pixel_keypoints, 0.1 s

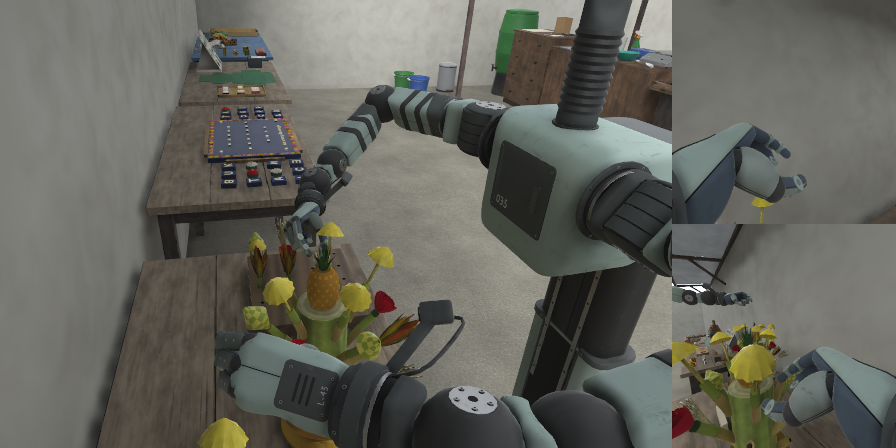R -37 50 897, 41 82 -41, -73 2 -69, 16, tips 13 19 104, 13 60 105, 6 36 62, -8 34 55. L -78 111 421, -49 9 87, 83 36 43, 16, tips 13 -19 104, 13 -59 105, 6 -36 62, -9 -33 55. Base. Camera 1513, 3 -88 -47

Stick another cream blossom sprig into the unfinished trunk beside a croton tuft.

R445451540480516541463519537t501499500i500500500m500501500r500500499 L471722501432693503391676498t500500500i500499500m500500500r500500499 B500500500
